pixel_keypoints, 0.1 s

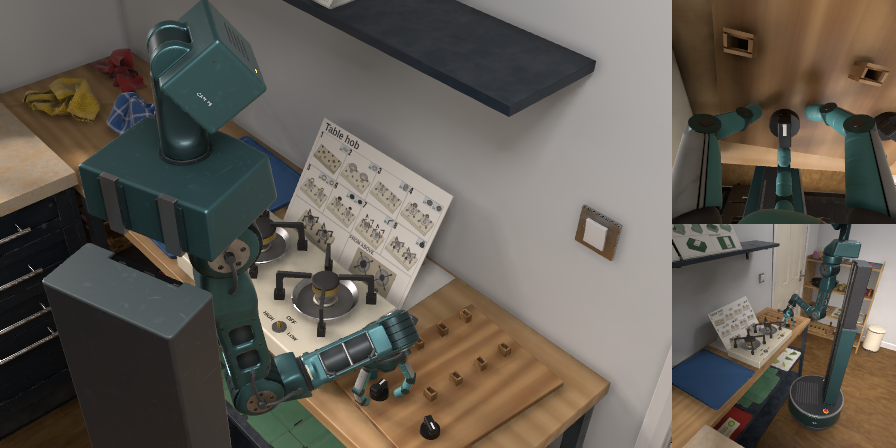R 87 328 1679, 0 78 63, 30 60 -74, 62, tips 0 -38 153, 32 19 152, -36 21 151. Base. Camera 1343, 0 -78 -63

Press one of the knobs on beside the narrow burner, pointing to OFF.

R544673493535711495549759492t500497500i502501500m501500501 B500500500
